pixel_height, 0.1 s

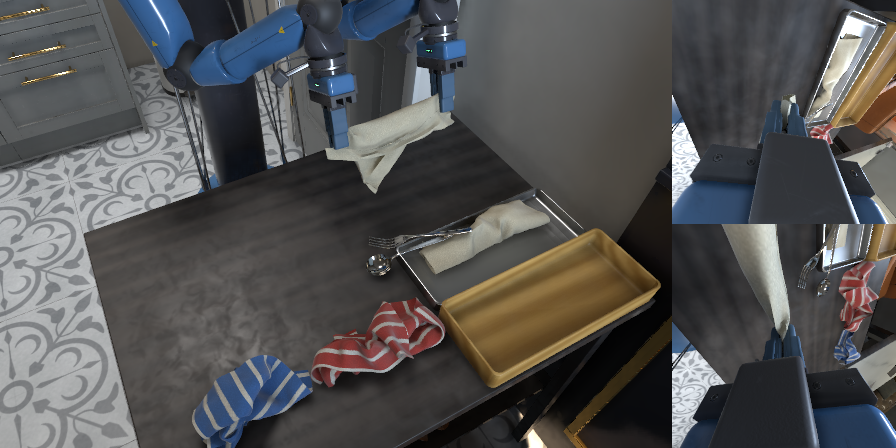R 1 623 739, 14 91 -38, 44 -40 -81, 6. L 209 623 848, 14 91 -38, 43 -40 -81, 11. Base. Camera 790, 0 76 65, 100 1 0

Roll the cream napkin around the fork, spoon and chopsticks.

R337142160504500501499 L441106160504500501498 B500500500
